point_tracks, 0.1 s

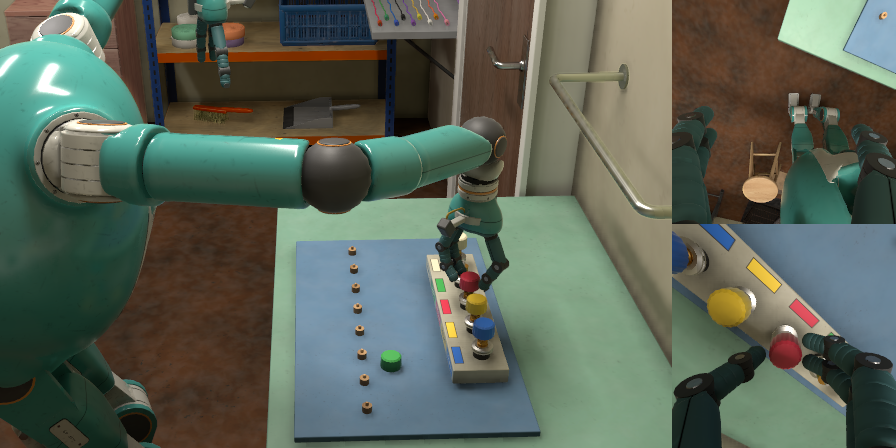R 215 83 1460, 1 87 49, -73 -33 60, 34, tips 0 -26 145, 12 25 146, -12 25 146. L -222 -291 1690, 0 87 49, 33 46 -82, 126, tips 0 75 145, 12 -74 147, -12 -74 147. Base. Camera 880, 0 -87 -49
0: (475.0, 208.4, 1.402)
1: (484.0, 281.0, 1.444)
2: (456.1, 268.7, 1.476)
3: (0.000, -0.026, 0.145)
4: (0.012, 0.025, 0.146)
5: (-0.012, 0.025, 0.146)
10: (210.3, 0.8, 1.632)
11: (224.1, 78.1, 1.630)
12: (206.3, 53.1, 1.750)
13: (0.000, 0.075, 0.145)
14: (0.012, -0.074, 0.147)
15: (-0.012, -0.074, 0.147)
base: (0.000, 0.000, 0.000)

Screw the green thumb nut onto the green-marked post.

0: (475.7, 207.7, 1.401)
1: (487.8, 276.9, 1.452)
2: (453.4, 271.3, 1.467)
3: (0.000, -0.027, 0.146)
4: (0.012, 0.026, 0.147)
5: (-0.012, 0.026, 0.146)
10: (210.4, 0.8, 1.632)
11: (224.2, 78.2, 1.630)
12: (206.3, 53.1, 1.750)
